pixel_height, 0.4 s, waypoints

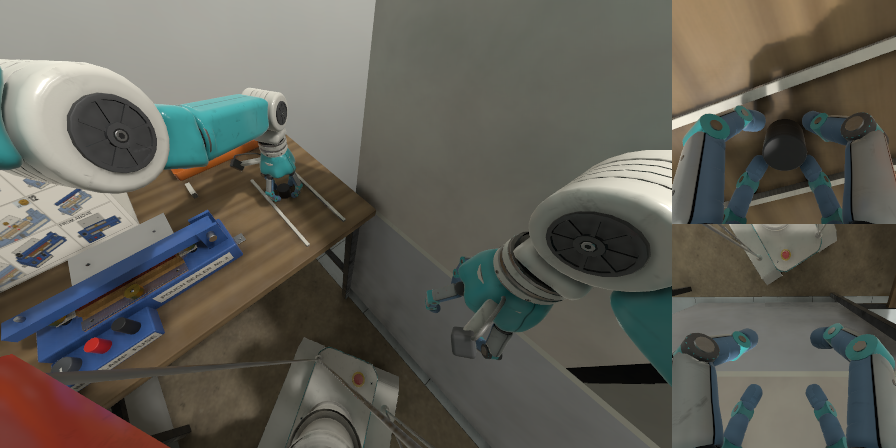R 180 326 82, 1 100 0, 10 0 100, 61, tips 0 -37 123, 38 0 123, 0 37 123, -37 0 123. L -139 438 418, -2 100 -1, -90 -1 43, 45, tips 0 29 123, 30 0 123, 0 -29 123, -29 0 123. Base. Head 20 55. Camera 455, 0 82 57, 100 0 0

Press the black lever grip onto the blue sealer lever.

R463308129500500500501i501500500m500501500r500500500 L283189017500500500489t500495500i495500500m500507500r505500500 B500500500
